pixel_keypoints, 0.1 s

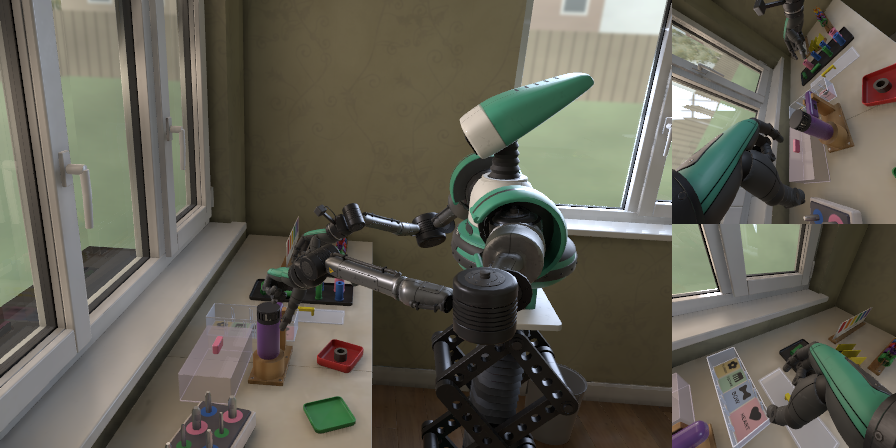R -107 117 1558, -47 88 2, -53 -30 79, 36, tips 15 11 124, 15 82 125, 6 43 74, -10 40 66, -21 39 59. L -125 193 1155, -41 85 33, 28 47 -84, 53, tips 15 0 125, 15 -93 125, 6 -44 74, -10 -40 66, -22 -39 59. Base. Camera 1563, 4 -95 -32

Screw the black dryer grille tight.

R482504500469563498458551502t500500500i500500500m500500500r500500500l500500500 L469567487449648487441618485t501500500i500500500m500500500r500500500l500500500 B500500500
